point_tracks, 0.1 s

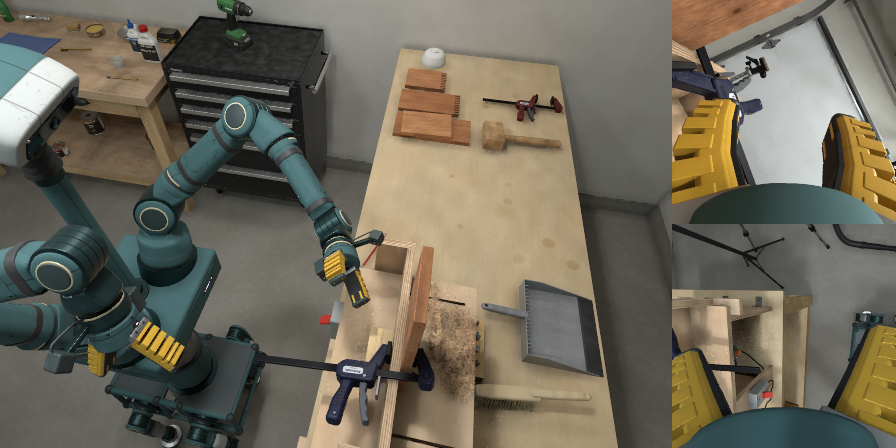R -287 209 659, 24 84 48, -96 14 24, 83. L 25 123 844, 16 59 -79, -54 -62 -57, 58. Camera 2137, 0 -62 -78
0: (99.7, 303.6, 0.601)
1: (170.8, 363.0, 0.647)
2: (110.7, 367.3, 0.672)
10: (337.5, 247.9, 0.939)
11: (337.0, 276.9, 0.821)
12: (358.6, 299.0, 0.866)

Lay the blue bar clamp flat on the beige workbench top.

0: (100.0, 303.6, 0.601)
1: (171.0, 363.0, 0.647)
2: (111.0, 367.3, 0.672)
10: (332.5, 262.7, 0.945)
11: (337.3, 291.2, 0.827)
12: (352.9, 314.7, 0.873)
